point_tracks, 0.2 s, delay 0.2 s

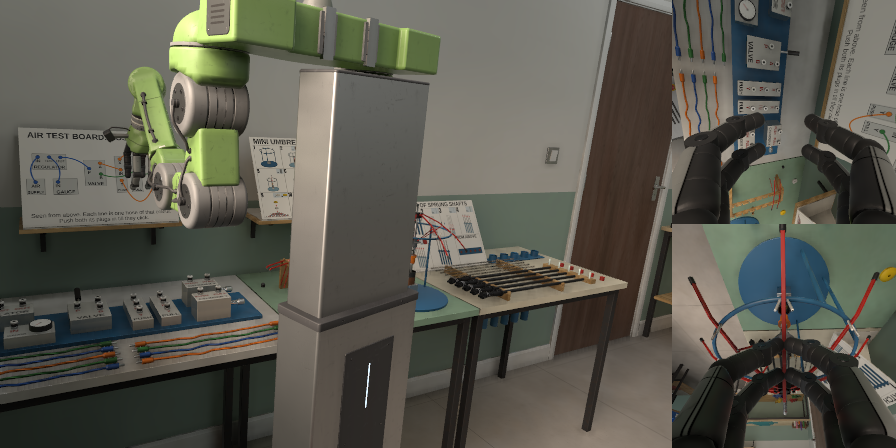R 205 -33 1743, 35 83 43, -50 -22 84, 0, tips 18 -7 146, 18 8 146, -18 7 146, -18 -7 146. L -512 -117 1350, -28 82 50, -50 -57 65, 40, tips 18 28 147, 18 -28 146, -18 -28 147, -18 28 146. Base. Camera 639, 7 -97 -22
0: (385.3, 181.9, 1.691)
1: (398.1, 213.7, 1.734)
2: (394.6, 212.5, 1.751)
3: (0.018, -0.007, 0.146)
4: (0.018, 0.008, 0.146)
5: (-0.018, 0.007, 0.146)
6: (-0.018, -0.007, 0.146)
10: (141.4, 136.0, 1.290)
11: (134.2, 172.0, 1.369)
12: (140.0, 183.9, 1.330)
13: (0.018, 0.028, 0.147)
14: (0.018, -0.028, 0.146)
15: (-0.018, -0.028, 0.147)
16: (-0.018, 0.028, 0.146)
base: (0.000, 0.000, 0.000)

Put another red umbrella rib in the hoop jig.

0: (385.2, 183.2, 1.694)
1: (398.1, 214.9, 1.736)
2: (394.6, 213.6, 1.753)
3: (0.018, 0.006, 0.139)
4: (0.018, -0.011, 0.136)
5: (-0.018, -0.012, 0.136)
6: (-0.018, 0.011, 0.137)
10: (141.3, 136.0, 1.290)
11: (134.2, 172.0, 1.369)
12: (140.0, 183.9, 1.330)
